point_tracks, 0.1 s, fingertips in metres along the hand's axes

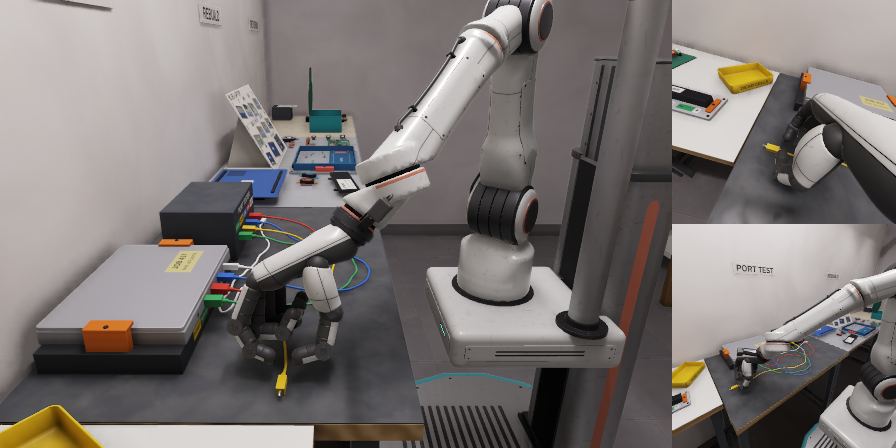R -70 185 633, -4 100 -4, -100 -4 9, 8, tips 24 46 155, 25 88 156, 9 62 105, -14 57 94, -30 56 85. Base. Camera 417, 0 -94 -35
0: (286.0, 272.3, 0.638)
1: (292.2, 364.5, 0.632)
2: (271.4, 363.2, 0.634)
3 thumb: (0.024, 0.046, 0.155)
4 index: (0.025, 0.088, 0.156)
5 middle: (0.009, 0.062, 0.105)
6 ring: (-0.014, 0.057, 0.094)
7 little: (-0.030, 0.056, 0.085)
base: (0.000, 0.000, 0.000)

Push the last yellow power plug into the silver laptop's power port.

0: (285.8, 274.9, 0.637)
1: (292.1, 367.2, 0.631)
2: (271.0, 365.9, 0.633)
3 thumb: (0.024, 0.045, 0.154)
4 index: (0.025, 0.087, 0.156)
